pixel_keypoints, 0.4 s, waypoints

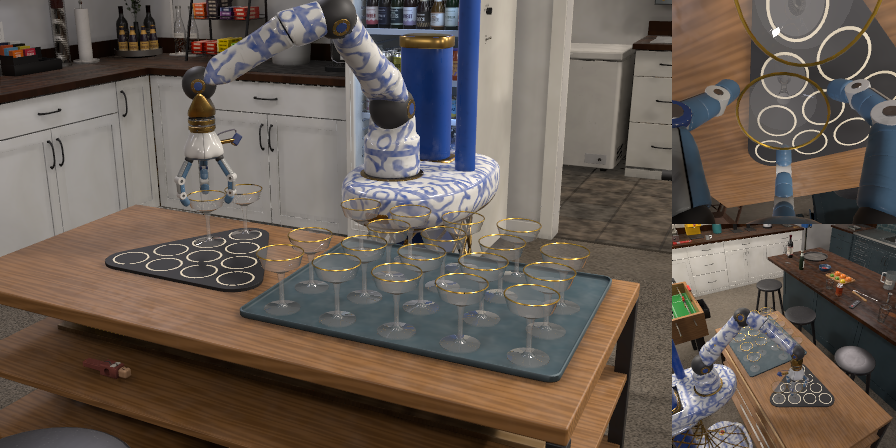R -292 -65 1876, 1 95 32, 20 31 -93, 89, tips 0 -53 146, 46 26 147, -45 26 147. Base. Camera 633, -2 -95 -31

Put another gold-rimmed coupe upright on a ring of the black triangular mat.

R368363493369432495373452491t500500500i500500500m500500500 B500500500
